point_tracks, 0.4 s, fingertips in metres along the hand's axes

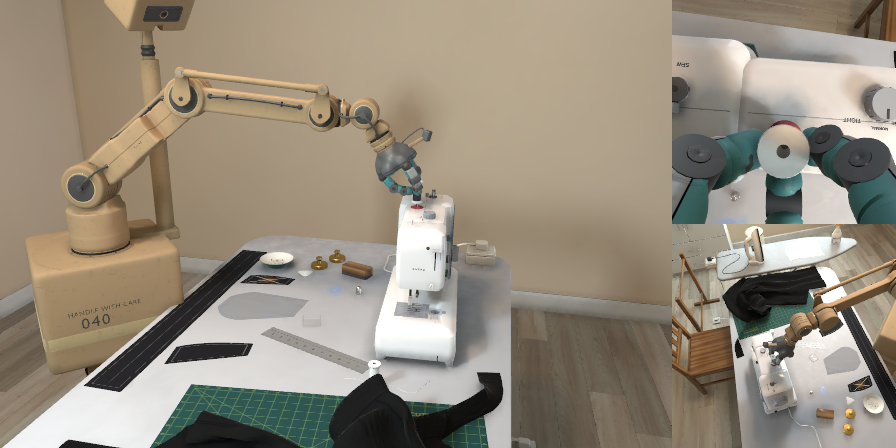R 188 -90 1487, 55 81 20, -52 52 -68, 13, tips 0 -21 119, 18 10 121, -9 5 115. Camera 732, -1 -95 -32
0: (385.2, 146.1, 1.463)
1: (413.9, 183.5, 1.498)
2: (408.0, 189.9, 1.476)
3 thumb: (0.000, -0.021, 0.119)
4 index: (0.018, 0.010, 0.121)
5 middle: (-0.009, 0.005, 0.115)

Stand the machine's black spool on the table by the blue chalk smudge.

0: (385.6, 128.3, 1.450)
1: (413.4, 167.7, 1.480)
2: (409.8, 171.4, 1.466)
3 thumb: (0.000, -0.016, 0.115)
4 index: (0.008, 0.005, 0.114)
